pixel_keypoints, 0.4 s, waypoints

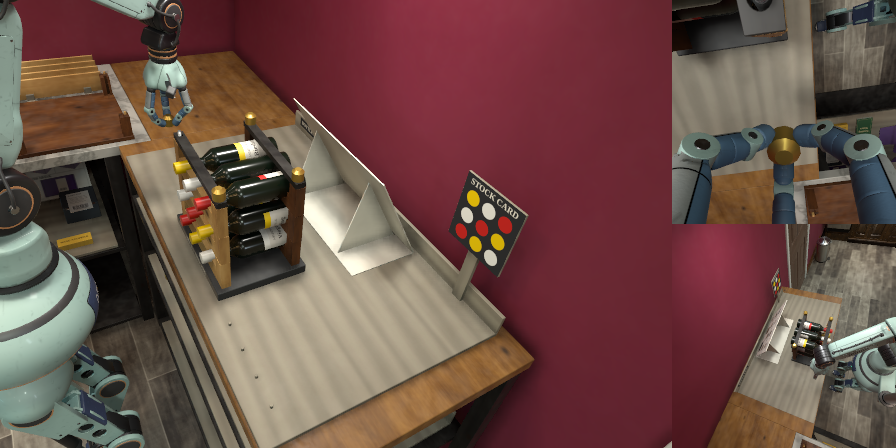R -400 -250 1153, -15 75 65, -98 -19 0, 19, tips 0 -17 145, 15 9 145, -16 9 145. Base. Camera 868, 11 -75 -65

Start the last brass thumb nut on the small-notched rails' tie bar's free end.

R333255414345333425333332419t500523487i471484479m530483479 B500500500
